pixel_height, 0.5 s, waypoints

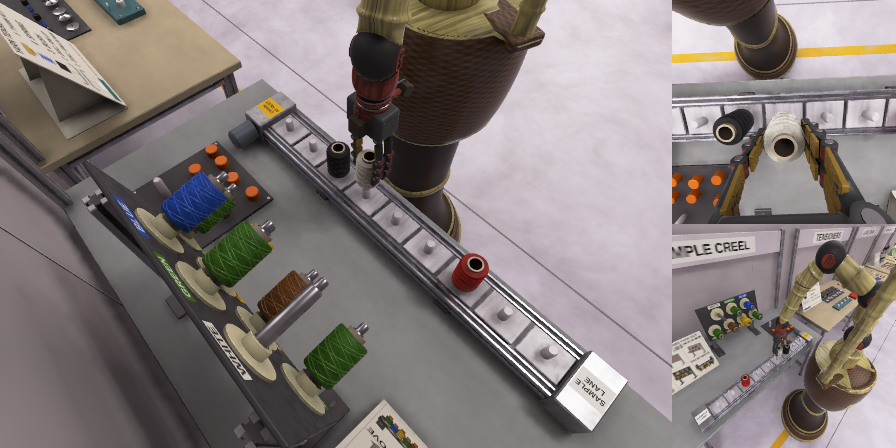R 55 662 534, 0 100 1, 66 0 -75, 54. Base. Camera 820, -2 86 50, 100 2 0

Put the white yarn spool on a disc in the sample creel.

R371179263444479532486 B500500500
